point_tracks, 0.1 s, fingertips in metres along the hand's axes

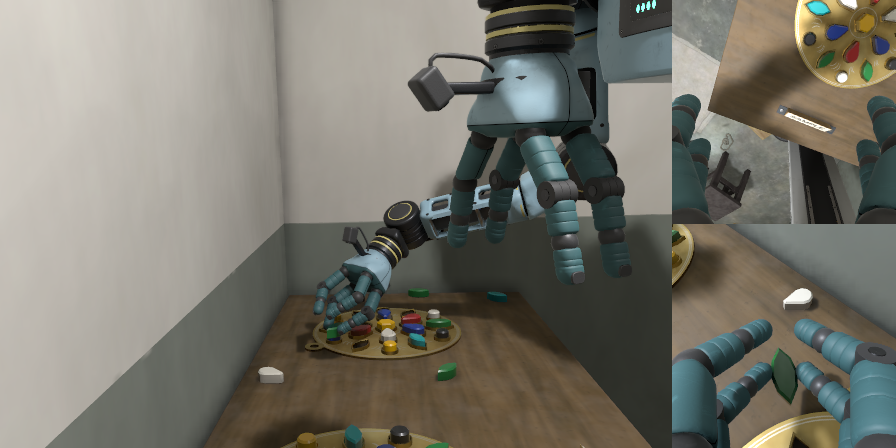R -7 151 941, -60 67 -43, -65 -9 76, 14, tips 19 -16 131, 19 15 131, -19 17 131, -19 -17 131. L 141 14 428, 4 99 16, -33 -13 93, 112, tips 19 66 131, 19 -66 131, -19 -66 131, -19 66 131. Base. Camera 374, -4 -99 -15
0: (373.2, 263.9, 0.993)
1: (337.8, 318.2, 0.928)
2: (324.1, 313.6, 0.954)
3 thumb: (0.019, -0.016, 0.131)
4 index: (0.019, 0.015, 0.131)
5 middle: (-0.019, 0.017, 0.131)
6 ring: (-0.019, -0.017, 0.131)
10: (527.4, 75.1, 0.409)
11: (475.4, 229.2, 0.490)
12: (592.2, 259.3, 0.367)
13 thumb: (0.019, 0.066, 0.131)
14 index: (0.019, -0.066, 0.131)
15 middle: (-0.019, -0.066, 0.131)
16 ring: (-0.019, 0.066, 0.131)
base: (0.000, 0.000, 0.000)

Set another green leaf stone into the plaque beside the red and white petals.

0: (386.9, 262.7, 1.041)
1: (358.0, 315.1, 0.971)
2: (343.1, 311.1, 0.996)
4 index: (0.019, 0.016, 0.131)
5 middle: (-0.019, 0.012, 0.130)
6 ring: (-0.019, -0.013, 0.130)
10: (527.7, 75.0, 0.410)
11: (475.6, 229.1, 0.490)
12: (592.3, 258.9, 0.367)
